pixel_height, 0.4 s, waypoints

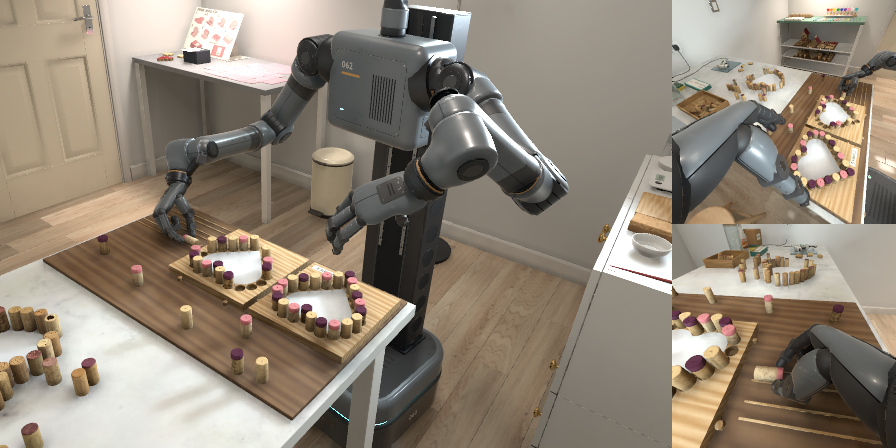R -339 649 1108, 48 82 -32, -69 12 -71, 7, tips 17 30 124, 25 63 124, 6 44 74, -13 40 66. L 77 394 738, -2 86 50, 97 -10 22, 96, tips 17 13 122, 29 -106 123, 6 -107 125, -18 -107 121. Base. Camera 675, 3 47 88, 100 -6 0

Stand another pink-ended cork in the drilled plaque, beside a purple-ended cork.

R184224061502498505493t501511497i499491498m500500495r500500495 L367224281 B500500500
